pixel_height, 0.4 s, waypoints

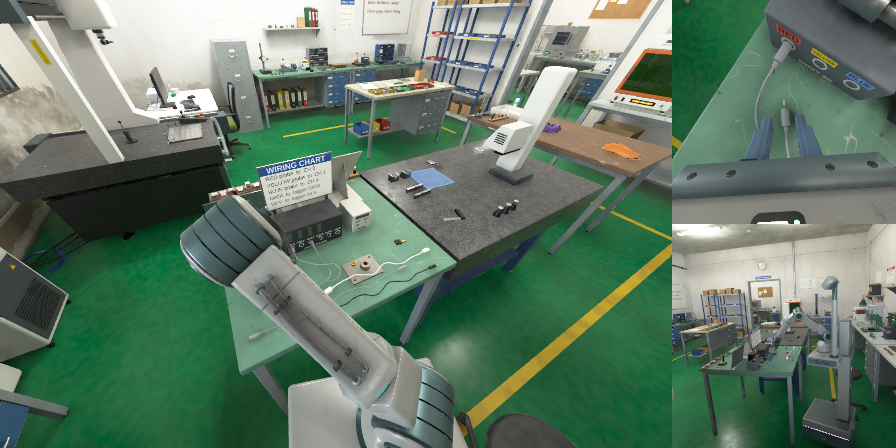R -276 682 484, -36 92 18, 42 -1 91, 27. Base. Head -10 42. Camera 748, 0 67 74, 100 0 0

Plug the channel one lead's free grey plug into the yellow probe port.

R260283015500501500500 B500500500
